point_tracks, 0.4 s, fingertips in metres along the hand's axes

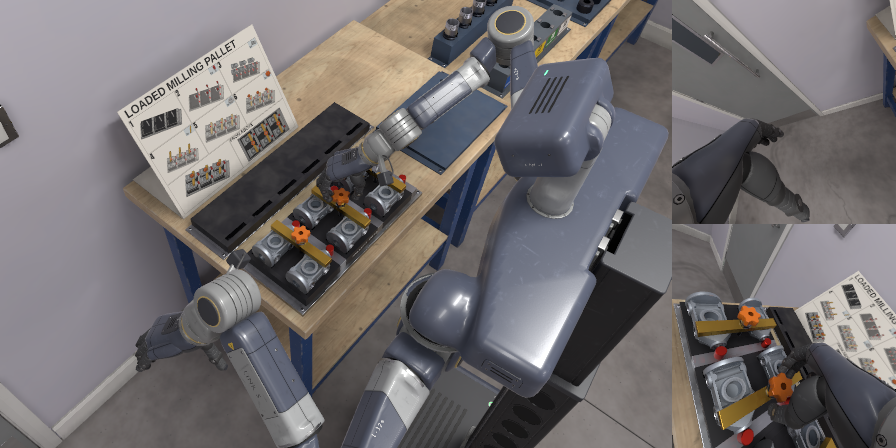R 14 -66 1424, -2 58 81, -100 -4 1, 43, tips 15 17 125, 23 76 125, 6 76 125, -10 41 63, -22 40 58. L -241 216 1000, 4 69 72, 97 15 -20, 96, tips 15 12 123, 21 -106 124, 4 -106 125, -13 -107 122, -28 -104 102. Base. Camera 1215, 3 -59 -81
0: (342.6, 159.9, 1.326)
1: (354.7, 195.0, 1.423)
2: (327.3, 193.8, 1.424)
3 thumb: (0.015, 0.017, 0.125)
4 index: (0.023, 0.076, 0.125)
5 middle: (0.006, 0.076, 0.125)
6 ring: (-0.010, 0.041, 0.063)
7 little: (-0.022, 0.040, 0.058)
10: (168.6, 313.3, 0.913)
11: (219.5, 363.2, 0.989)
12: (153.6, 349.6, 1.012)
13 thumb: (0.015, 0.012, 0.123)
14 index: (0.021, -0.106, 0.124)
15 middle: (0.004, -0.106, 0.125)
16 ring: (-0.013, -0.107, 0.122)
17 little: (-0.028, -0.104, 0.102)
base: (0.000, 0.000, 0.000)

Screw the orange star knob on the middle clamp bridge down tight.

0: (342.4, 158.7, 1.326)
1: (352.7, 189.5, 1.431)
2: (327.7, 197.6, 1.415)
3 thumb: (0.015, 0.018, 0.125)
4 index: (0.024, 0.076, 0.126)
5 middle: (0.006, 0.076, 0.126)
6 ring: (-0.010, 0.041, 0.065)
7 little: (-0.021, 0.039, 0.060)
10: (168.6, 313.2, 0.913)
11: (219.6, 363.2, 0.989)
12: (153.6, 349.6, 1.011)
